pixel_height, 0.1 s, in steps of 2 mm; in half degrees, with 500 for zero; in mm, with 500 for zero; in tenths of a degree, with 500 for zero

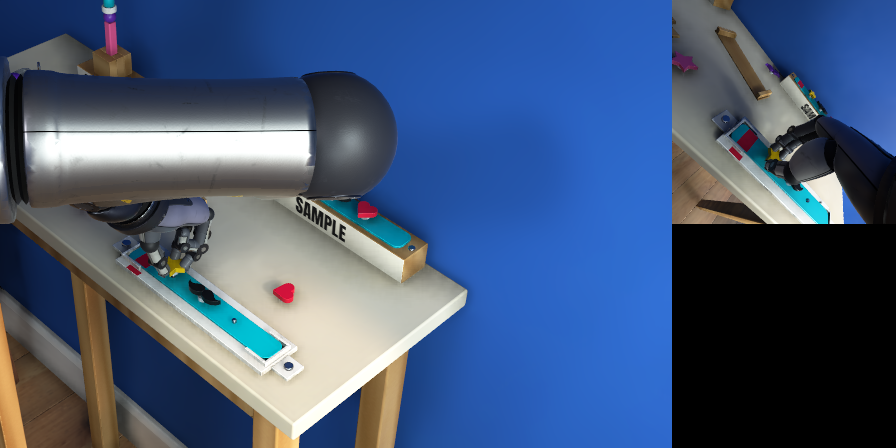R -118 782 855, 0 100 1, 69 0 73, 8, tips 14 26 105, 21 47 105, 5 47 105, -8 36 46. Base. Camera 1612, 4 65 76, 100 -6 0

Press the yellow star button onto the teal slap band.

R174262413500500500492t502514496i498493498m499494497r500500500 B500500500
